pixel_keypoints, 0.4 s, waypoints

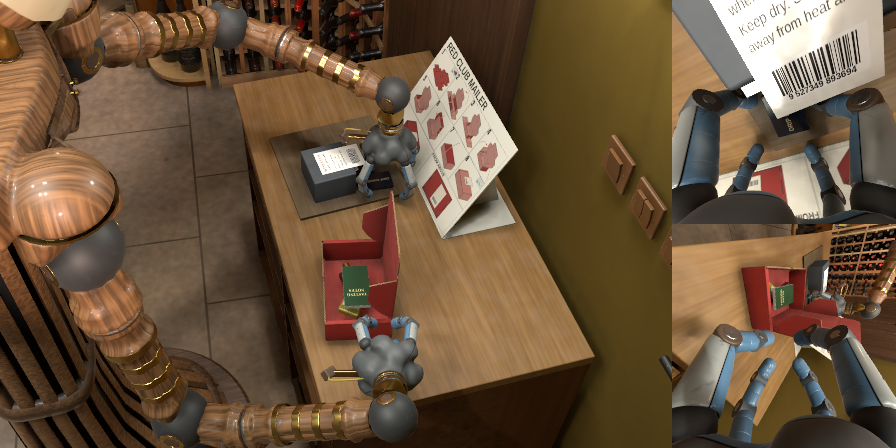R 95 221 1600, 0 -34 94, 70 -67 -25, 45, tips 0 -33 179, 33 0 178, 0 32 179, -33 0 179. L 130 -112 2049, 1 64 77, -63 -59 50, 103, tips 0 61 179, 61 0 178, 0 -61 179, -61 0 179. Base. Camera 2329, 0 -64 -77

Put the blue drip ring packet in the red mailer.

R550711500534681501560648500t500500500i500500500m500500500r500500500 L552382500536415499564452502t500493500i494500501m500507500r507500500 B500500500
